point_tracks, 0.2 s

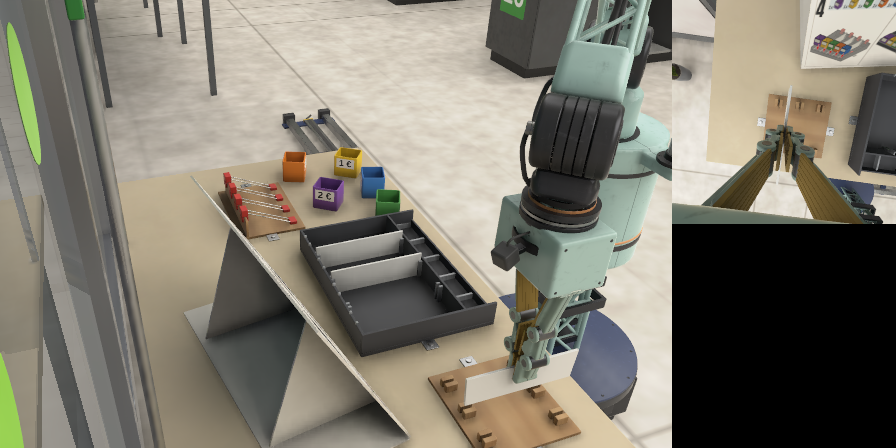R 256 192 897, -2 85 52, -35 -50 80, 3. Camera 754, 1 -85 -53
0: (538.4, 293.3, 0.834)
1: (527.1, 368.6, 0.888)
2: (517.7, 357.7, 0.906)

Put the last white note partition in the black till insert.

0: (508.0, 269.4, 0.869)
1: (498.8, 342.3, 0.925)
2: (491.2, 333.3, 0.940)
